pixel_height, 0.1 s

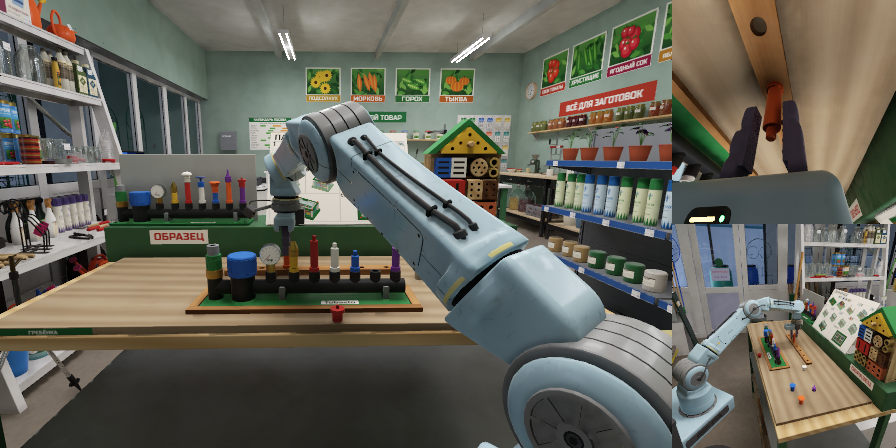R -118 210 832, -1 100 0, -6 0 100, 23. Base. Camera 288, 0 18 98, 100 0 0

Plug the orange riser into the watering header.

R286246077 B500500500
